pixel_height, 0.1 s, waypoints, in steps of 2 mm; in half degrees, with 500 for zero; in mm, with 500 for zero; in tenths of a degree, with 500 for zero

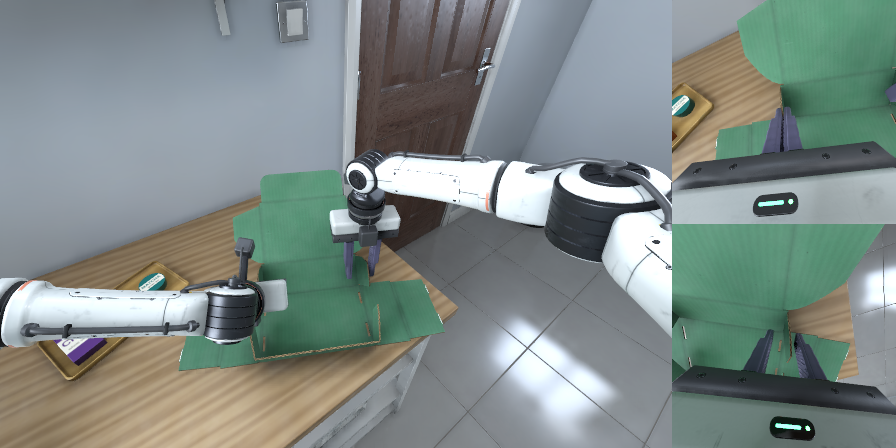R 54 521 431, -1 100 0, 99 1 15, 40. L -162 520 383, -11 72 68, 99 0 15, 2. Base. Camera 1356, 0 66 75, 100 0 0

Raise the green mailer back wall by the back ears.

R359271416500500500460 L260289417512500502499 B500500500
